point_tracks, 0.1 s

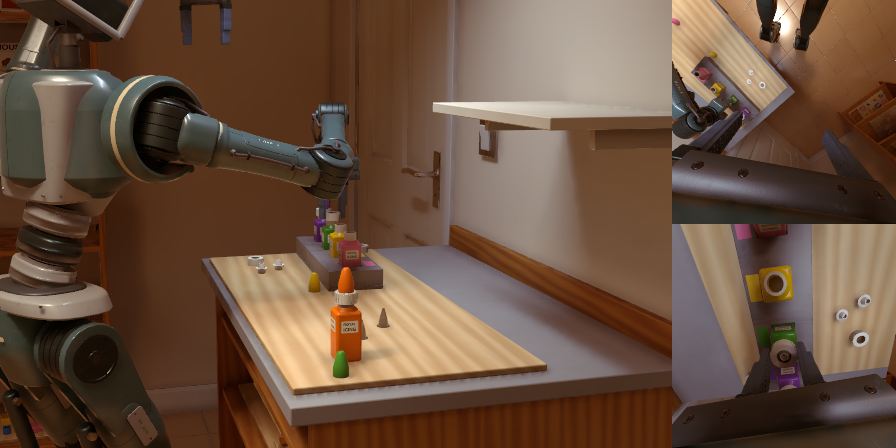R -8 -24 1967, 0 98 19, -94 6 -33, 33. L -280 -398 1949, 0 98 18, -77 -12 63, 110. Base. Camera 1320, 0 -98 -18
0: (331.3, 156.8, 1.945)
1: (342.6, 211.2, 1.976)
2: (319.5, 212.5, 1.959)
10: (203.6, -19.5, 1.927)
11: (185.0, 38.4, 1.990)
12: (225.8, 37.7, 1.908)
base: (0.000, 0.000, 0.000)

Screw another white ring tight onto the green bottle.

0: (331.3, 157.8, 1.944)
1: (341.2, 212.2, 1.976)
2: (320.9, 213.5, 1.958)
10: (203.7, -19.4, 1.927)
11: (185.1, 38.5, 1.990)
12: (225.9, 37.8, 1.908)
